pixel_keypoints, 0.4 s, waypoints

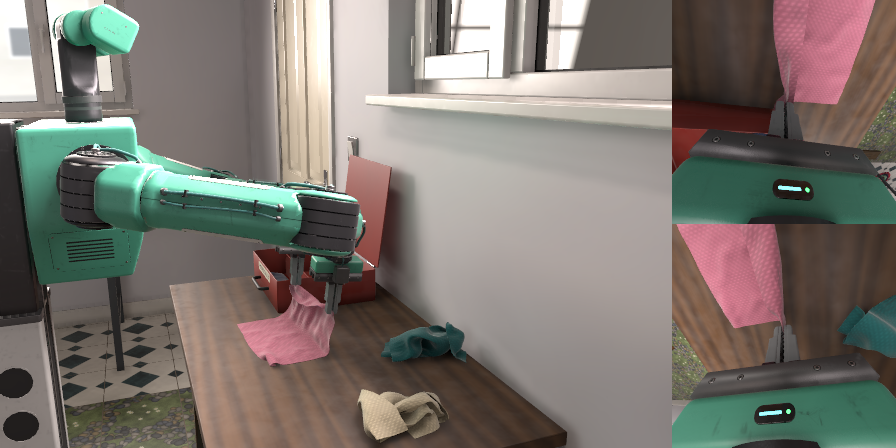R -11 192 1374, -12 96 26, 94 3 33, 2. L -106 148 1583, -7 99 11, -94 -3 -34, 2. Base. Camera 618, -2 -97 -23

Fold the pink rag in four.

R525548511512619511518620509 L480513510470579507480580509 B500500500
